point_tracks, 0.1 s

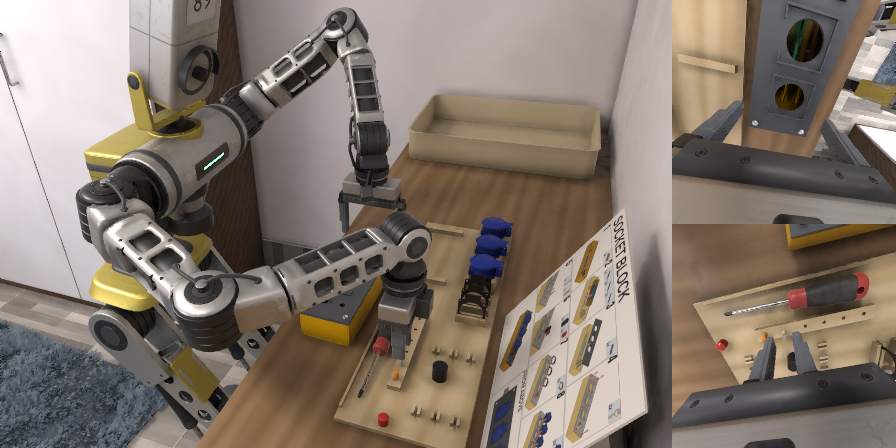R 107 197 913, 4 86 51, 36 -49 79, 24. L 77 15 1185, 4 86 51, -92 -17 35, 110. Base. Camera 707, -4 -86 -51
0: (402.2, 285.0, 0.852)
1: (396.9, 353.0, 0.896)
2: (404.2, 335.0, 0.931)
10: (370.9, 179.1, 1.124)
11: (342.7, 224.9, 1.208)
12: (400.7, 235.4, 1.162)
base: (0.000, 0.000, 0.000)

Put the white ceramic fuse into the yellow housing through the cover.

0: (402.1, 286.6, 0.853)
1: (396.8, 354.4, 0.897)
2: (404.1, 336.3, 0.933)
10: (371.1, 181.4, 1.126)
11: (343.0, 226.9, 1.210)
12: (400.9, 237.5, 1.164)
